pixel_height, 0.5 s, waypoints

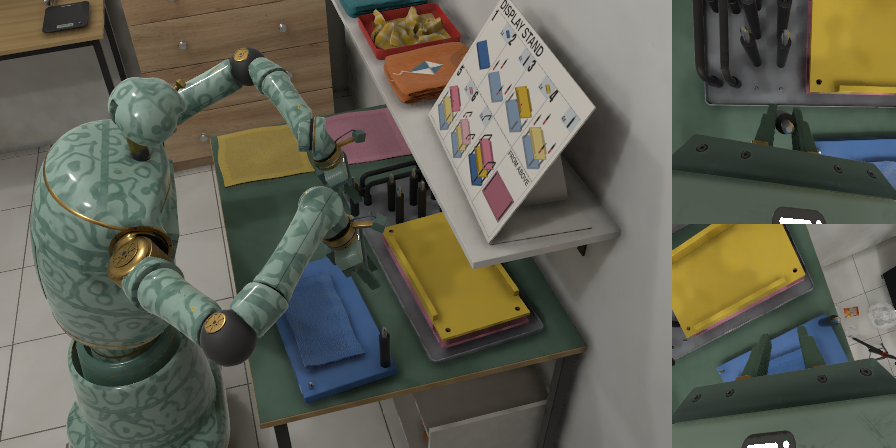R 2 1042 988, 42 91 3, 7 0 -100, 38. L -28 1106 1316, 42 90 6, 12 1 -99, 21. Base. Camera 1237, -5 67 74, 100 7 0

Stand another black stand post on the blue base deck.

R371274196 L339217132500528499480 B500500500
